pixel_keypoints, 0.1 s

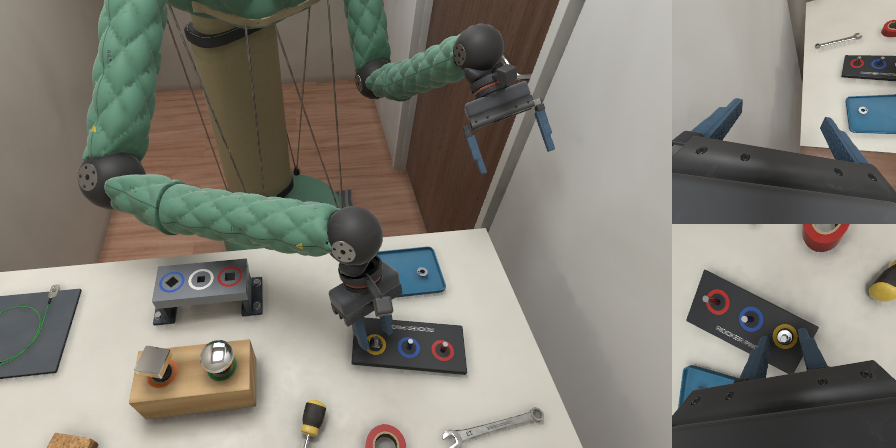R 68 191 762, 20 84 51, -83 42 -36, 40. L 330 -125 809, 32 95 0, -91 31 28, 110. Camera 751, 0 -65 -76

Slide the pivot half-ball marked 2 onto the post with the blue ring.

R529556478554626480527653479 L656306500642416500713379500
